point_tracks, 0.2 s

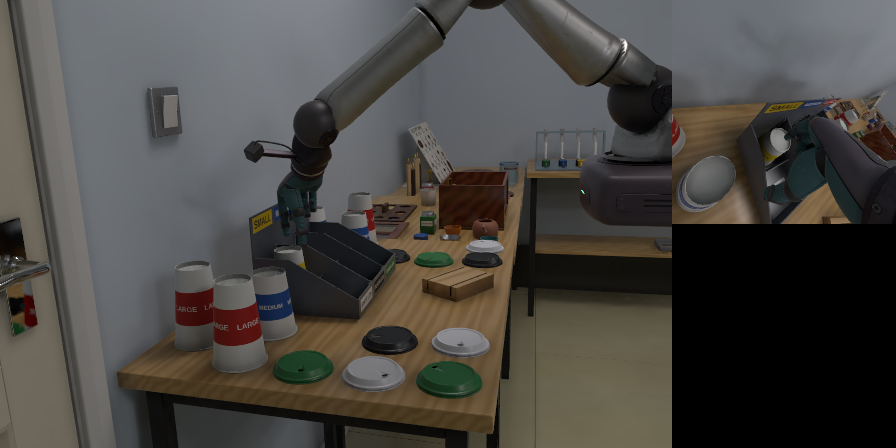R -78 20 1130, 5 97 23, -38 -19 91, 53, tips 15 0 125, 15 93 126, 6 43 74, -10 40 66, -21 39 60. Base. Camera 427, -5 -97 -22
0: (288.9, 169.4, 1.103)
1: (299.3, 237.8, 1.097)
2: (287.0, 229.5, 1.164)
3: (0.015, 0.000, 0.125)
4: (0.015, 0.093, 0.126)
5: (0.006, 0.043, 0.074)
6: (-0.010, 0.040, 0.066)
7: (-0.021, 0.039, 0.060)
base: (0.000, 0.000, 0.000)

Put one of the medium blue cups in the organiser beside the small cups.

0: (278.1, 182.1, 1.055)
1: (289.0, 253.6, 1.049)
2: (276.7, 244.2, 1.115)
4: (0.015, 0.094, 0.126)
